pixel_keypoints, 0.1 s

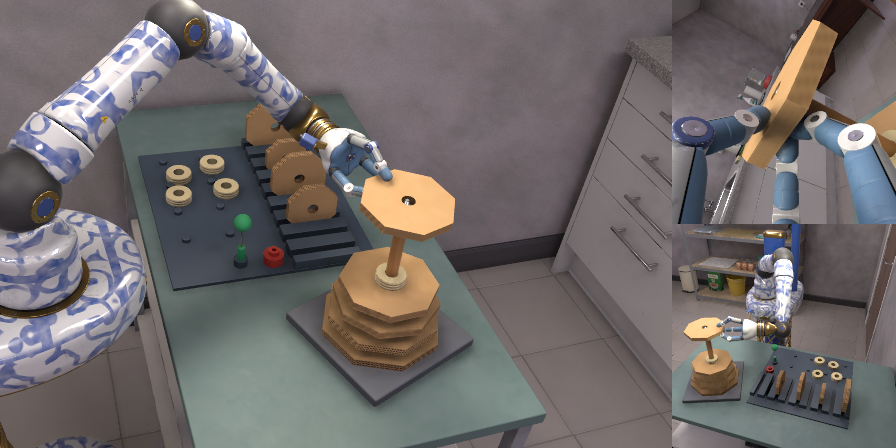R 79 -65 1335, 61 55 -57, -10 76 64, 9, tips 0 -20 146, 7 6 144, -6 6 144. Base. Camera 1091, 11 -77 -63

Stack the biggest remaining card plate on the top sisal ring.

R501389504546430503543455505t500499500i501501500m499501500 B500500500
